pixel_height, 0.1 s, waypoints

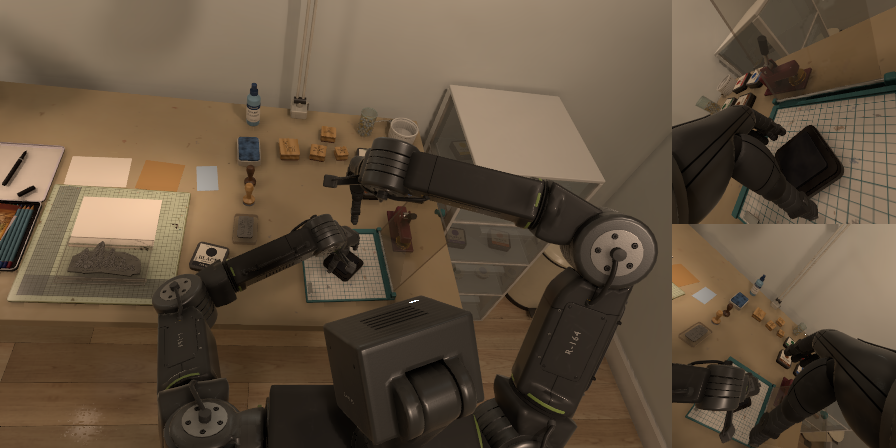R 134 622 564, 0 100 0, -3 0 100, 81, tips 13 -10 103, 18 89 104, 3 90 105, -11 90 102, -24 88 86. L 172 930 647, 2 100 3, -62 3 -78, 81, tips 12 9 103, 17 -83 106, 4 -85 105, -10 -87 102, -23 -86 87. Camera 979, 13 77 62, 99 -16 0

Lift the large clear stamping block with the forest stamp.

R352196357 L325246081500490501489t500494502i500501499m500504500r500506500l500502501
